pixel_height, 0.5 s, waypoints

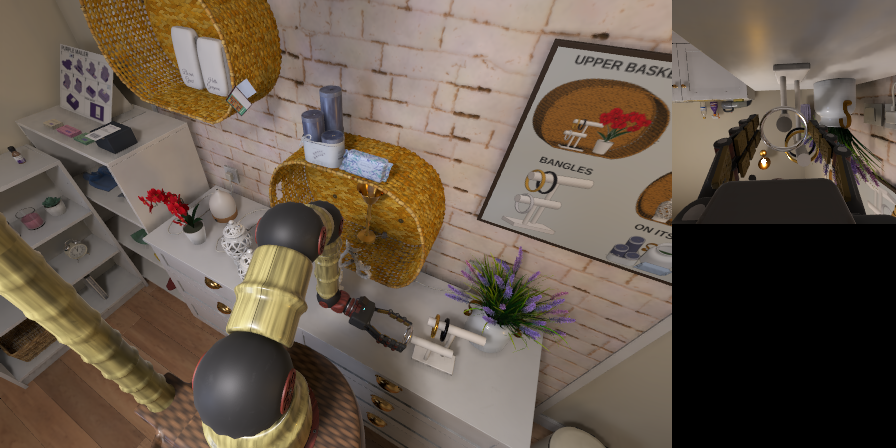R 224 999 491, 89 21 -40, 41 0 91, 77. Base. Camera 1113, 0 70 71, 100 0 0

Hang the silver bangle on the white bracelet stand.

R413340102500500500497 B500500500
